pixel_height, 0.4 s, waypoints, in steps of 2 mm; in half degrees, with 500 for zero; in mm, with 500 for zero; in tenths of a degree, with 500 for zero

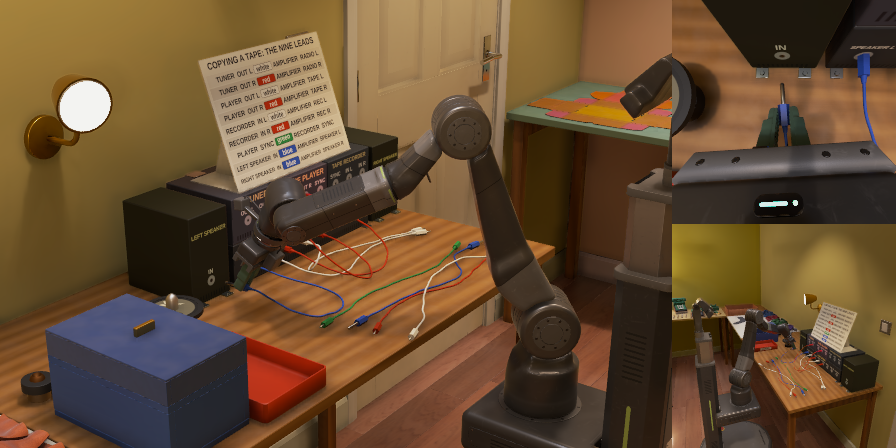R -194 877 1983, -42 87 26, 53 0 85, 13. Base. Camera 1738, 0 35 94, 100 1 0

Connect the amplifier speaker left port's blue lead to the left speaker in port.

R233282427500511501487 B500500500
